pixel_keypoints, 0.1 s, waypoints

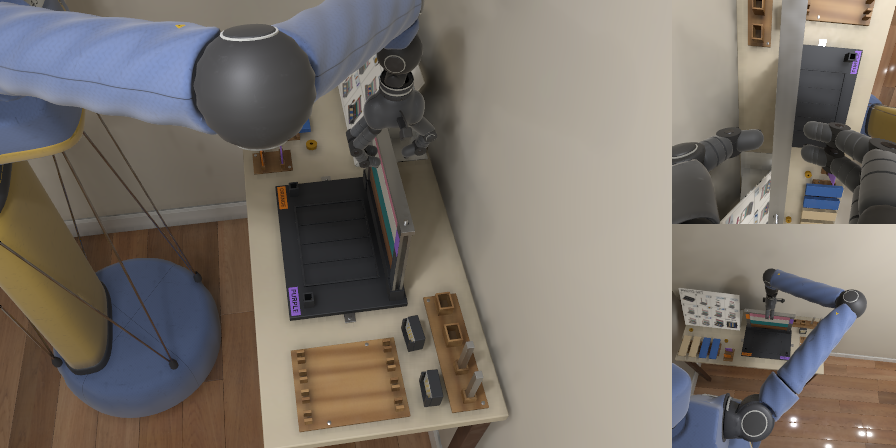R 107 -133 1227, 1 58 82, -99 14 -9, 45, tips 0 -36 159, 15 32 160, -15 32 160. Base. Camera 2066, 0 -58 -81

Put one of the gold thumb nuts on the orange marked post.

R555316493569380494533386493t500499501i500502500m500502500 B500500500
